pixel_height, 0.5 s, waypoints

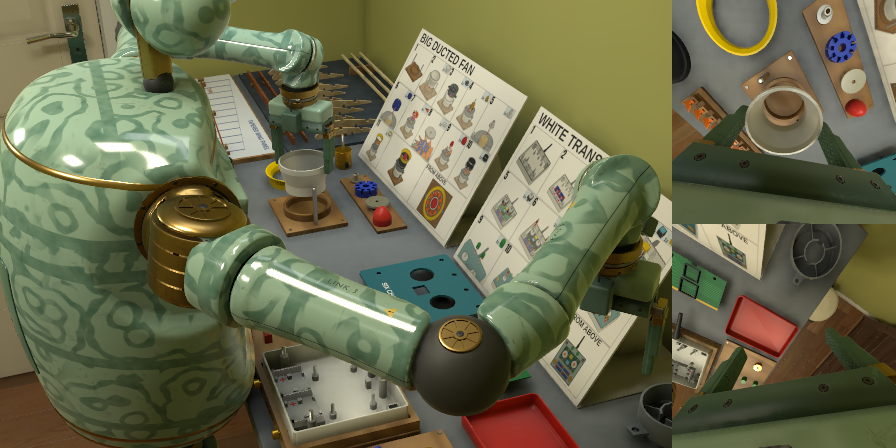R 287 679 883, 0 100 -1, 87 -1 -49, 110. L -86 746 1560, 1 100 0, 89 0 -46, 94. Base. Camera 859, -2 49 87, 100 3 0

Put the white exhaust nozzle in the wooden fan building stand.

R595347180 L304172089500500499494 B500500500
